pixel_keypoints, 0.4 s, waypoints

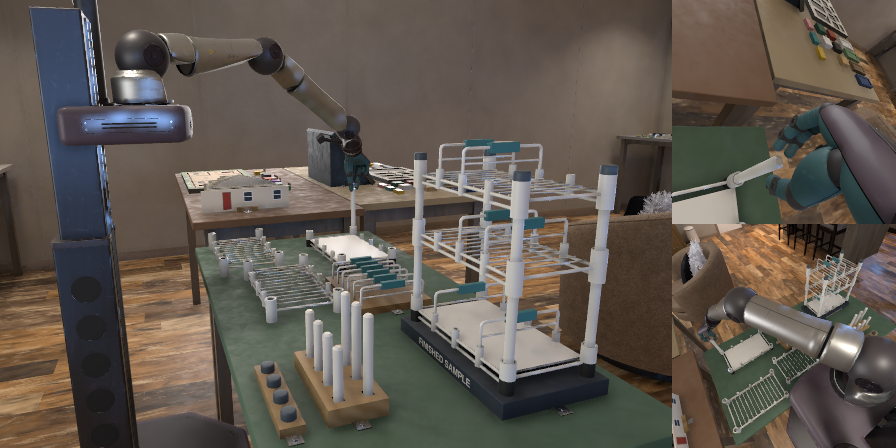R 58 -129 1773, 1 97 25, 28 -24 93, 27, tips 15 26 124, 24 68 125, 6 68 125, -10 41 59, -22 40 54. Base. Camera 481, -1 -97 -23

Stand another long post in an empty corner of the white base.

R516381450513438446517434453t500500500i500500500m500501500r500500506l500499505 B500500500
